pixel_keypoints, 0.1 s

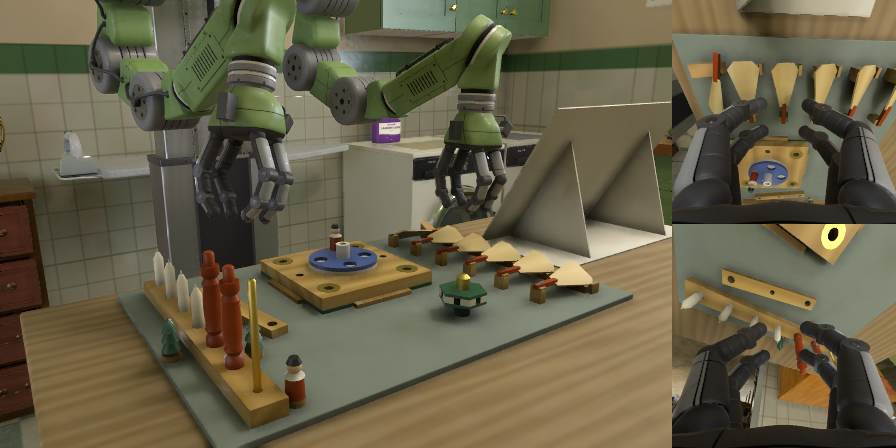R -120 -18 672, -10 100 2, 89 9 -45, 36, tips 18 -26 147, 18 26 147, -18 26 146, -18 -26 146. L 221 -38 912, -4 98 22, 54 21 -82, 38, tips 18 27 147, 18 -27 147, -18 -27 147, -18 27 147. Base. Camera 309, -1 -97 -25

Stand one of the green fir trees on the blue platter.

R374319411353471439388480421t500499500i500500500m500500500r500500500 L635358500642469497615461502t500500500i500500500m500500500r500500500
